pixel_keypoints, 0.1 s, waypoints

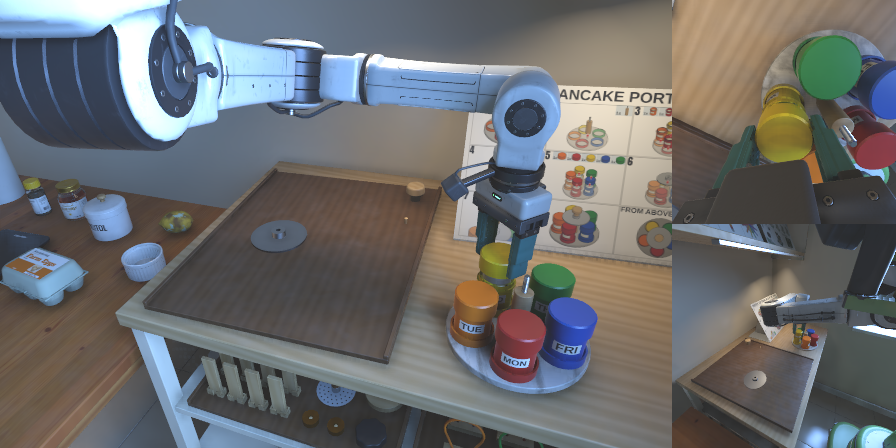R 243 48 692, 5 84 54, 42 47 -78, 57. Base. Camera 531, -5 -84 -54

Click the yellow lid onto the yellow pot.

R673457515644542511678581517 B500500500
